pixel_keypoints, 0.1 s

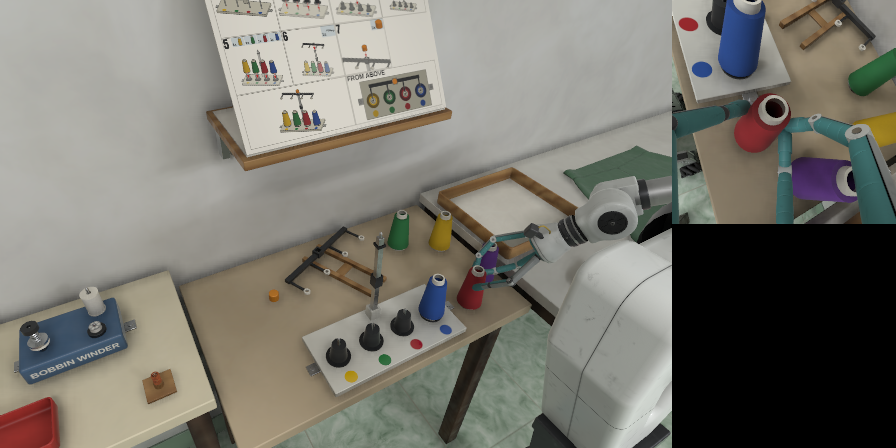R 325 110 996, -67 44 60, 28 -60 75, 27, tips 0 -46 199, 5 4 199, -5 5 199. Camera 787, 2 -78 -63

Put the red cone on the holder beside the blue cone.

R689538498640582496640558501t500521496i478487489m524484487
